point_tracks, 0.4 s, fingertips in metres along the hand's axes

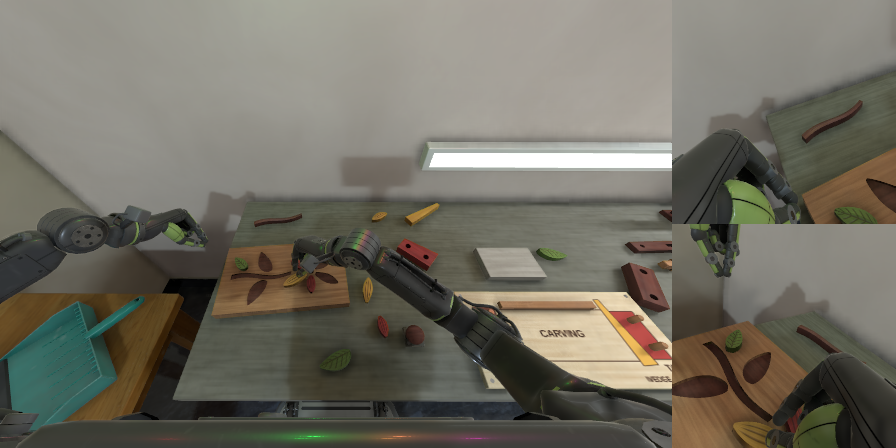R -99 119 584, -39 72 58, -57 -68 46, 0, tips 15 37 125, 16 56 126, 7 43 74, -10 40 66, -21 39 60. L -342 43 572, 41 59 70, 2 76 -65, 0, tips 14 -39 124, 17 -51 125, 6 -44 68, -10 -42 60, -22 -40 54. Base. Head 0 49. Camera 1328, 0 -66 -75
0: (312.1, 237.4, 0.515)
1: (298.7, 271.7, 0.579)
2: (295.0, 265.8, 0.589)
3 thumb: (0.015, 0.037, 0.125)
4 index: (0.016, 0.056, 0.126)
5 middle: (0.007, 0.043, 0.074)
6 ring: (-0.010, 0.040, 0.066)
7 little: (-0.021, 0.039, 0.060)
10: (155.8, 210.0, 0.489)
11: (199.5, 242.9, 0.566)
12: (202.4, 236.6, 0.579)
13 thumb: (0.014, -0.039, 0.124)
14 index: (0.017, -0.051, 0.125)
15 middle: (0.006, -0.044, 0.068)
16 ring: (-0.010, -0.042, 0.060)
17 little: (-0.022, -0.040, 0.054)
base: (0.000, 0.000, 0.000)
head: (0.000, 0.851)

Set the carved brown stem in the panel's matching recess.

0: (313.7, 235.7, 0.513)
1: (300.1, 270.3, 0.578)
2: (296.3, 264.4, 0.587)
3 thumb: (0.015, 0.038, 0.125)
5 middle: (0.007, 0.043, 0.075)
6 ring: (-0.010, 0.040, 0.067)
10: (156.0, 210.0, 0.488)
11: (199.7, 242.9, 0.565)
12: (202.6, 236.6, 0.578)
13 thumb: (0.015, -0.043, 0.122)
14 index: (0.018, -0.047, 0.124)
15 middle: (0.007, -0.044, 0.068)
16 ring: (-0.010, -0.042, 0.061)
17 little: (-0.021, -0.040, 0.054)
head: (0.000, 0.849)
